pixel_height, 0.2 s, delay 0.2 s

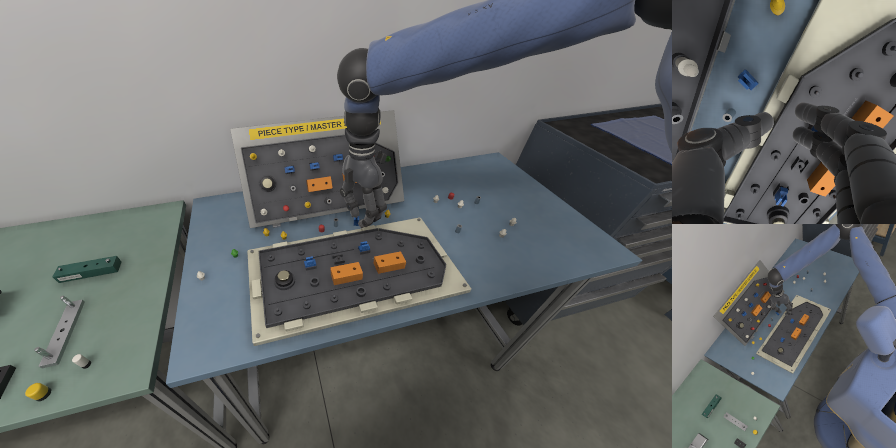R 66 523 593, 4 100 -6, 64 -7 -77, 23, tips 0 -23 176, 15 22 178, -15 22 178. Head -2 43. Camera 595, 0 68 73, 100 0 0

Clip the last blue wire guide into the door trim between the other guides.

R357204066501463499499t500500500i500500500m500500500
